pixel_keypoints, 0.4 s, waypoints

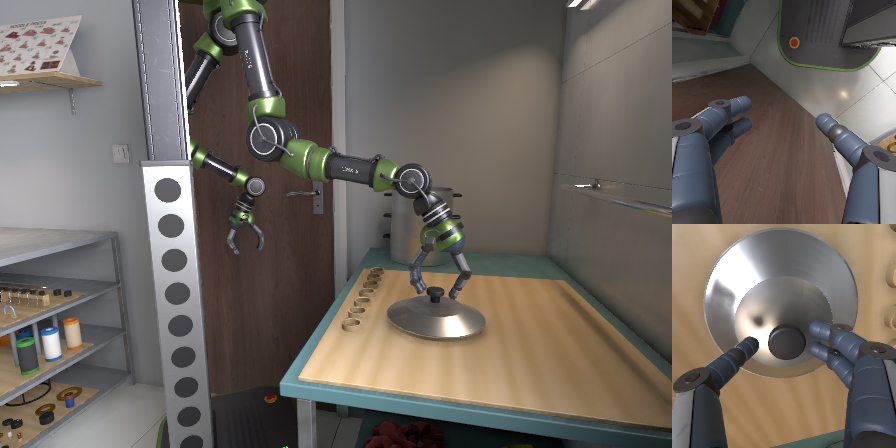R 217 139 803, -4 98 20, -88 -13 45, 50, tips 0 -34 145, 12 33 146, -12 33 147. L -328 93 1392, 15 96 22, -93 22 -30, 64, tips 0 41 145, 12 -40 146, -12 -40 146. Base. Camera 1163, -1 -98 -18

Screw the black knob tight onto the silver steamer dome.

R605514500612599504586590496t500508500i500492500m500492500 L405489500403539501422533499t500499500i500500500m500500500 B500500500
